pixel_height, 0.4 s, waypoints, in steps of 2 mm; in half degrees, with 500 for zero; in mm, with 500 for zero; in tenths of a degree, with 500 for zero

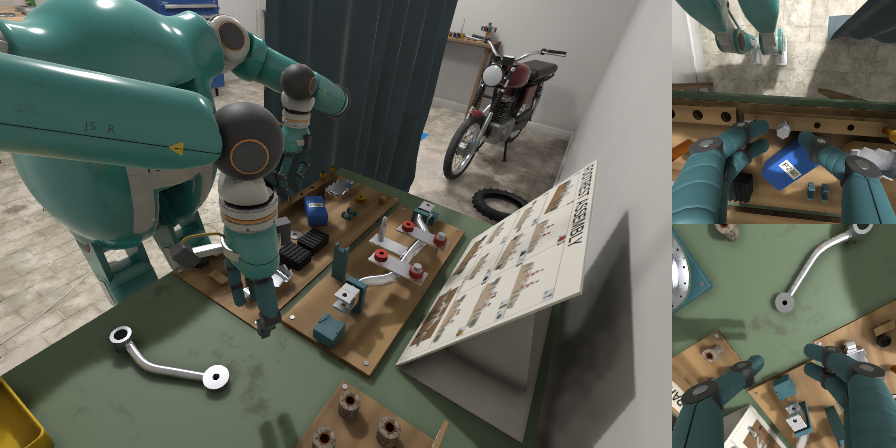R -72 376 327, 0 100 1, -50 0 86, 43, tips 0 -31 146, 12 29 146, -12 29 147. L -67 435 770, -4 100 -6, 56 7 83, 31, tips 0 24 145, 12 -24 146, -12 -24 146. Base. Camera 1346, 5 57 82, 100 -9 0

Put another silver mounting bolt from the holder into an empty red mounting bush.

R254309484500500500501t500500500i500500500m500500500 L291184454500499500496t500498500i500502500m500501500 B500500500
